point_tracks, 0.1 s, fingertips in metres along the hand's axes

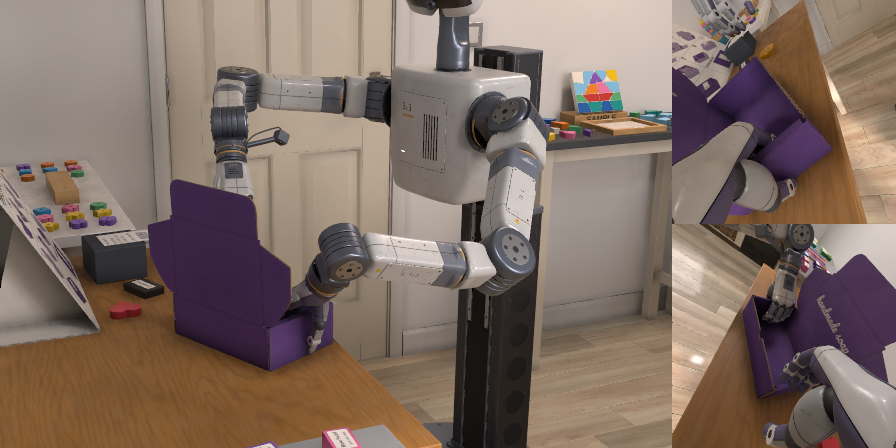R -180 18 1806, 0 96 28, 15 28 -95, 53, tips 15 13 124, 21 81 125, 4 81 125, -12 80 122, -28 83 109. L -51 207 1599, 0 96 28, 70 21 -69, 10, tips 16 -38 124, 21 -64 124, 3 -62 125, -13 -61 122, -28 -62 109. Base. Camera 1493, 0 -96 -28
0: (240.1, 171.5, 1.772)
1: (240.5, 226.8, 1.840)
2: (242.8, 237.7, 1.771)
3 thumb: (0.015, 0.013, 0.124)
4 index: (0.021, 0.081, 0.125)
5 middle: (0.004, 0.081, 0.125)
6 ring: (-0.012, 0.080, 0.122)
7 little: (-0.028, 0.083, 0.109)
10: (304.8, 277.8, 1.565)
11: (311.2, 346.6, 1.589)
12: (299.4, 341.4, 1.609)
13 thumb: (0.016, -0.038, 0.124)
14 index: (0.021, -0.064, 0.124)
15 middle: (0.003, -0.062, 0.125)
16 ring: (-0.013, -0.061, 0.122)
17 little: (-0.028, -0.062, 0.109)
base: (0.000, 0.000, 0.000)

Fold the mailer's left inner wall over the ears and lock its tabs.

0: (240.2, 171.4, 1.772)
1: (240.6, 226.8, 1.840)
2: (242.9, 237.6, 1.771)
3 thumb: (0.014, 0.013, 0.124)
6 ring: (-0.012, 0.080, 0.121)
10: (305.0, 260.6, 1.557)
11: (311.5, 330.0, 1.581)
12: (299.5, 325.0, 1.601)
13 thumb: (0.016, -0.038, 0.123)
14 index: (0.021, -0.063, 0.124)
15 middle: (0.004, -0.062, 0.125)
16 ring: (-0.013, -0.062, 0.122)
17 little: (-0.028, -0.063, 0.109)
